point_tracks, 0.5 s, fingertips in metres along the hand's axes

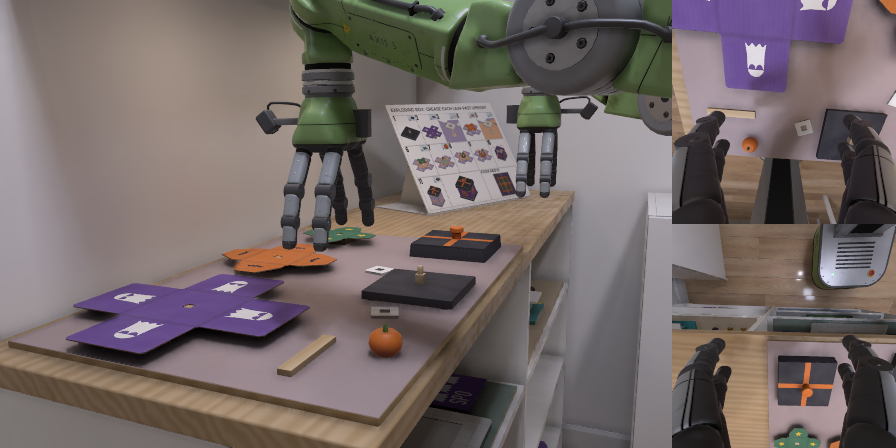R 345 -69 1075, 2 98 18, -39 18 -91, 126, tips 18 -74 147, 18 74 147, -18 74 147, -18 -74 147. L -5 2 737, 2 98 18, 39 -18 91, 126, tips 18 74 147, 18 -74 147, -18 -74 147, -18 74 147. Base. Camera 1124, -2 -98 -18
0: (538.4, 111.9, 1.054)
1: (539.8, 178.2, 1.141)
2: (531.7, 188.3, 1.009)
3 thumb: (0.018, -0.074, 0.147)
4 index: (0.018, 0.074, 0.147)
5 middle: (-0.018, 0.074, 0.147)
6 ring: (-0.018, -0.074, 0.147)
10: (328.3, 121.6, 0.715)
11: (353.3, 214.8, 0.803)
12: (304.3, 237.1, 0.670)
13 thumb: (0.018, 0.074, 0.147)
14 index: (0.018, -0.074, 0.147)
15 middle: (-0.018, -0.074, 0.147)
16 ring: (-0.018, 0.074, 0.147)
base: (0.000, 0.000, 0.000)

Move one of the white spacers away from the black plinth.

0: (538.7, 111.6, 1.052)
1: (540.0, 177.9, 1.140)
2: (531.9, 188.1, 1.008)
10: (328.4, 121.4, 0.714)
11: (353.4, 214.6, 0.802)
12: (304.3, 237.3, 0.670)
base: (0.084, -0.058, -0.048)
